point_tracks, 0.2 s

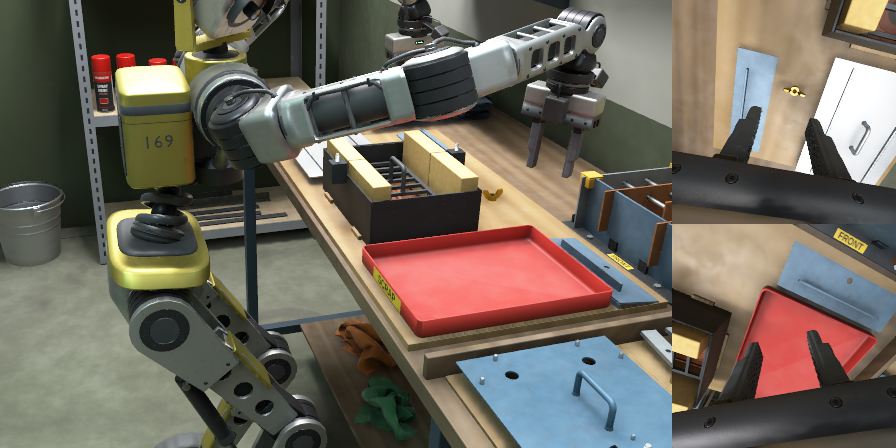R 339 -94 1231, -10 91 40, 82 30 -49, 48. L 165 -274 1608, 7 89 45, -95 19 -24, 48. Base. Camera 601, 2 -90 -43
0: (565.6, 88.9, 1.183)
1: (529.0, 157.7, 1.247)
2: (569.7, 169.1, 1.214)
10: (413.7, 32.1, 1.555)
11: (399.6, 92.7, 1.600)
12: (430.0, 87.8, 1.616)
base: (0.000, 0.000, 0.000)

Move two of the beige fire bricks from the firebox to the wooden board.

0: (546.4, 85.0, 1.201)
1: (517.6, 151.7, 1.275)
2: (547.1, 165.4, 1.223)
10: (402.4, 35.9, 1.518)
11: (387.3, 97.7, 1.562)
12: (418.6, 93.3, 1.579)
